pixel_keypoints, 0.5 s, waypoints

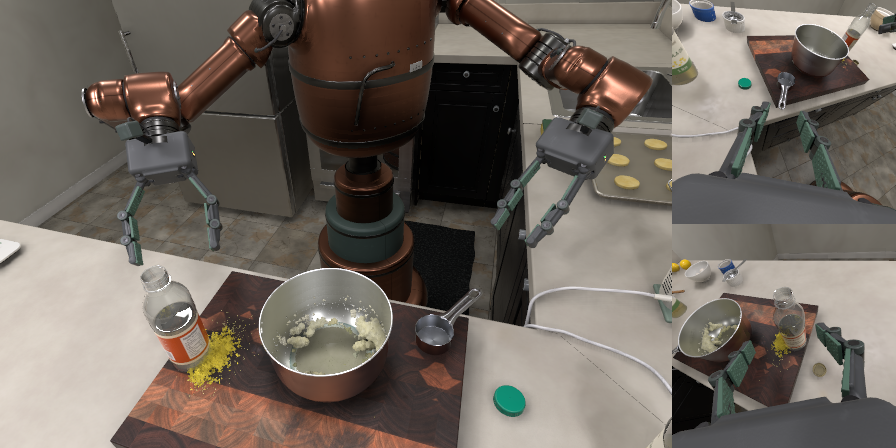R -248 38 627, 22 95 -22, -97 19 -13, 105. L 297 2 661, -58 82 3, -62 -46 64, 50. Camera 595, -7 -78 -62

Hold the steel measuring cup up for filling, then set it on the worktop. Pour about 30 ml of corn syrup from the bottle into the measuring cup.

R331434499381530499299553498 L701465499640542501679574502
